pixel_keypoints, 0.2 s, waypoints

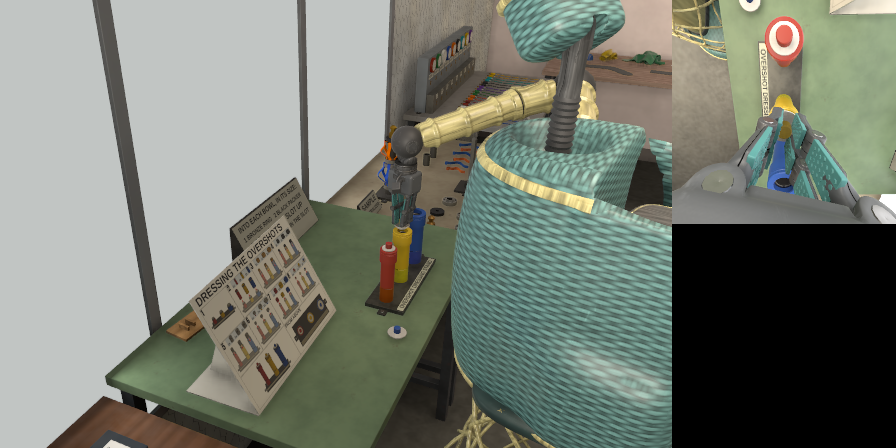R 191 -19 1803, 0 88 48, -75 -32 58, 14. Base. Camera 1064, 0 -88 -47

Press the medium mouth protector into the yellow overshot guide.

R567434505569493506562489504 B500500500
